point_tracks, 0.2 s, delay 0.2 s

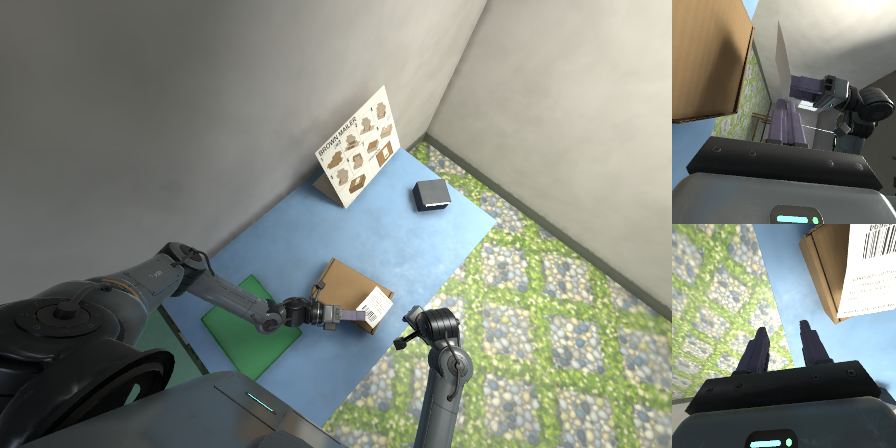R 237 309 782, 0 37 93, -65 -71 28, 44. L 78 285 792, 99 10 11, 14 -35 -93, 0. Base. Camera 1810, 0 -36 -93
0: (425.0, 324.1, 0.671)
1: (420.1, 332.6, 0.773)
2: (404.8, 315.6, 0.791)
10: (321.5, 312.6, 0.779)
11: (360.8, 314.9, 0.782)
12: (359.3, 315.0, 0.801)
base: (0.000, 0.000, 0.000)

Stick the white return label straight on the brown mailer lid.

0: (424.9, 324.0, 0.671)
1: (419.9, 332.5, 0.773)
2: (404.6, 315.5, 0.791)
10: (321.5, 312.5, 0.779)
11: (360.8, 314.7, 0.783)
12: (359.3, 314.8, 0.801)
base: (-0.011, 0.001, 0.202)
